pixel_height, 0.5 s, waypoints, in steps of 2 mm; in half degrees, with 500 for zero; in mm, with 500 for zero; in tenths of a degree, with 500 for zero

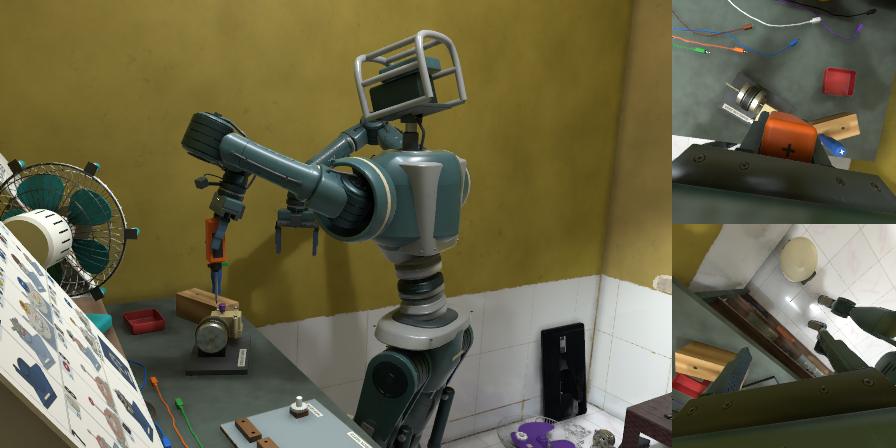R -104 404 1667, -1 100 0, 100 1 -7, 95. L -297 329 1415, -31 94 -14, -43 -1 90, 42. Base. Camera 1440, 1 19 98, 100 -3 0

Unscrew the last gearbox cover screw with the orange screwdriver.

R296249518500500500500 L212251544500500500490 B500500500
